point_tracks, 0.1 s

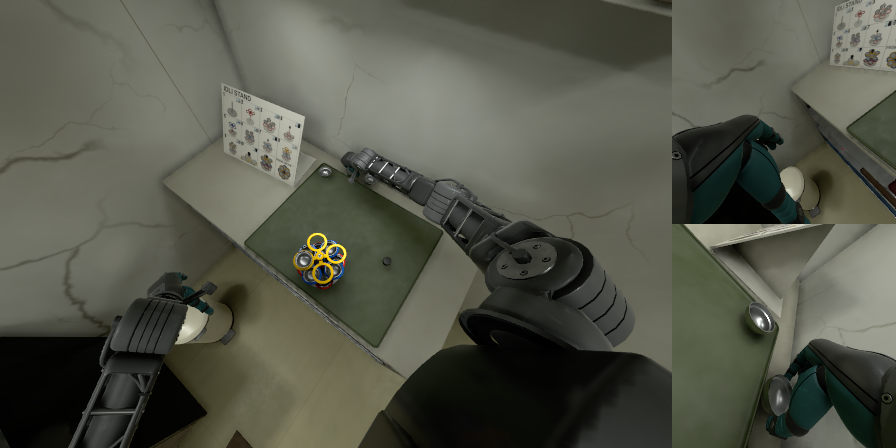R 73 -245 1028, 24 21 95, -67 -67 32, 34, tips 15 13 124, 15 82 126, 6 44 74, -10 41 66. L -346 172 548, 0 45 89, 76 57 -29, 96, tips 15 12 123, 21 -106 124, 4 -106 125, -13 -107 122. Base. Camera 1673, 0 -45 -89
0: (345.8, 156.8, 0.914)
1: (355.0, 173.2, 1.019)
2: (346.8, 166.1, 1.037)
3: (0.015, 0.013, 0.124)
4: (0.015, 0.082, 0.126)
5: (0.006, 0.044, 0.074)
6: (-0.010, 0.041, 0.066)
10: (159.1, 282.7, 0.441)
11: (207.6, 309.7, 0.531)
12: (180.1, 278.0, 0.565)
13: (0.015, 0.012, 0.123)
14: (0.021, -0.106, 0.124)
15: (0.004, -0.106, 0.125)
16: (-0.013, -0.107, 0.122)
base: (0.000, 0.000, 0.000)

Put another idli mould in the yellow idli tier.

0: (346.0, 156.6, 0.913)
1: (354.9, 172.8, 1.019)
2: (347.3, 166.2, 1.035)
3: (0.015, 0.015, 0.124)
4: (0.015, 0.078, 0.126)
10: (159.1, 282.7, 0.441)
11: (207.7, 309.7, 0.531)
12: (180.2, 278.0, 0.565)
